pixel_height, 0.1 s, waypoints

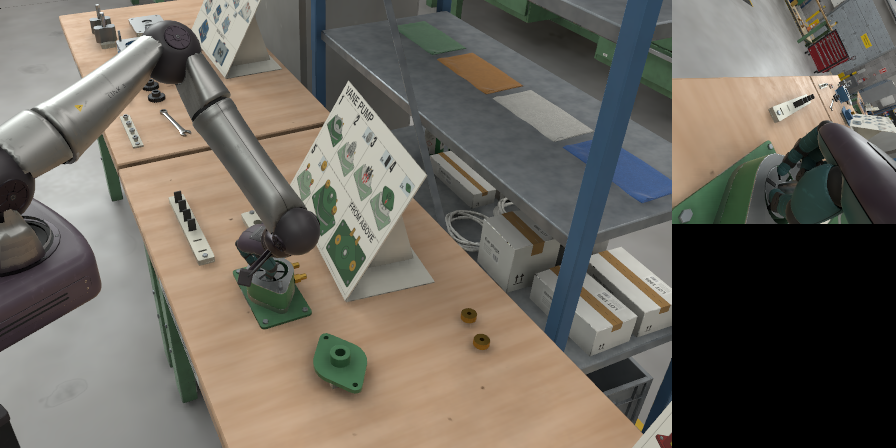R -134 854 1028, 10 95 31, -76 -13 64, 7, tips 14 31 123, 15 63 125, 6 43 72, -10 41 63, -21 39 58. Base. Camera 927, 0 59 81, 100 -1 0

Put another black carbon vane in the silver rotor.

R259258098500499499504t501495500i500499500m500500502r500500502l500500500 B500500500
